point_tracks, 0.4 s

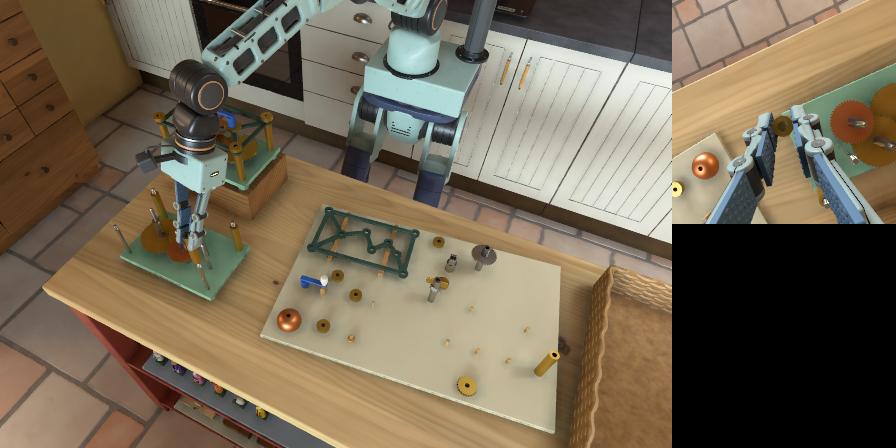R -270 21 848, -22 81 54, -81 -46 36, 17. Base. Camera 1703, 1 -63 -77
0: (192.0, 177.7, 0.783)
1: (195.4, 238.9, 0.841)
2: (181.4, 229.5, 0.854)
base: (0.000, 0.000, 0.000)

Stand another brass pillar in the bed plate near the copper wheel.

0: (193.7, 183.0, 0.793)
1: (193.6, 240.8, 0.854)
2: (186.1, 235.7, 0.861)
